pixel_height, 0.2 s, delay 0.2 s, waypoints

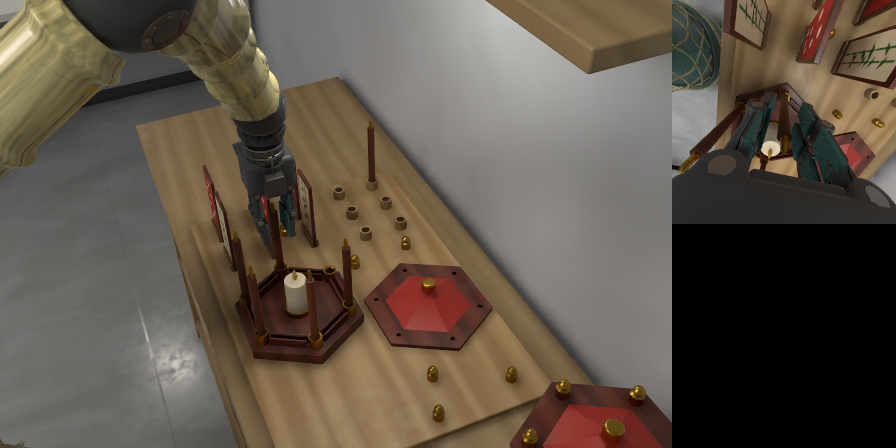R -147 818 967, 0 100 -1, 93 0 37, 32. Base. Camera 974, -3 65 76, 100 5 0

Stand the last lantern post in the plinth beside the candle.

R271192223500501500500 B500500500
